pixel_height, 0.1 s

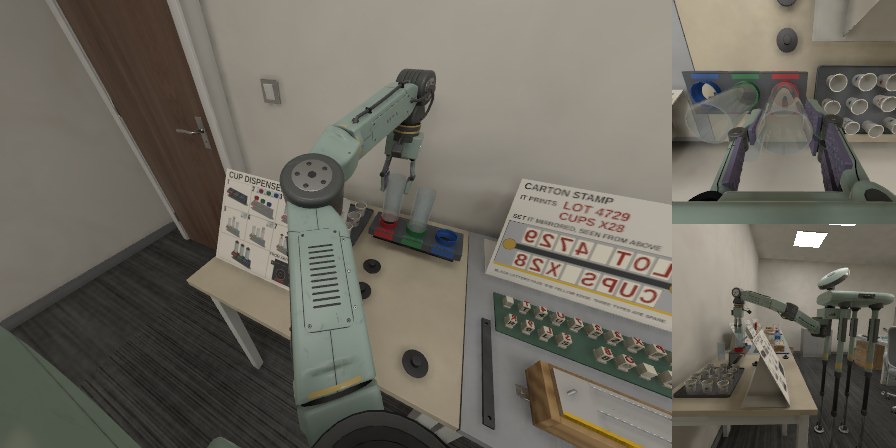R 175 324 578, 0 100 -1, -90 0 44, 53. Base. Head 26 39. Camera 571, 0 63 78, 100 0 0

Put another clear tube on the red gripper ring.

R394185242501500500492 B500500500 E500500
